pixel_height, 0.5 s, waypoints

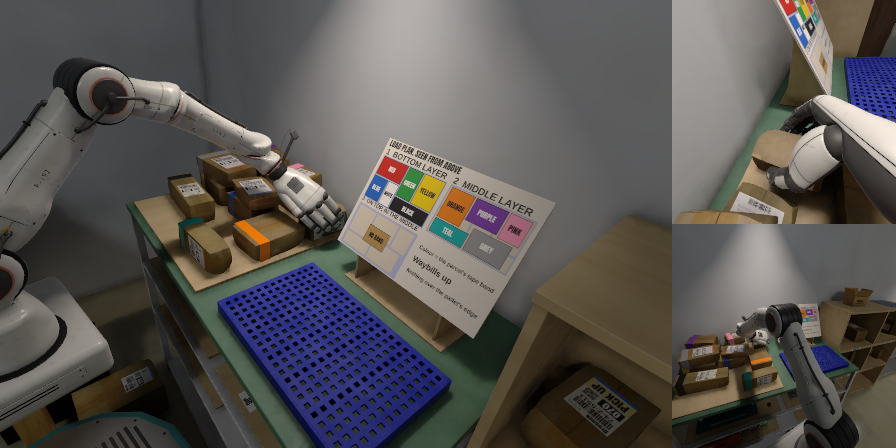R 13 549 1001, 44 77 47, 65 9 -76, 71, tips 22 23 176, 30 115 178, 6 115 178, -18 114 173, -39 116 155. Base. Camera 625, 4 51 86, 100 -8 0

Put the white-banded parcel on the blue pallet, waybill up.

R327198120500500500484t500518497i500487499m500492499r500496499l500495500 B500500500
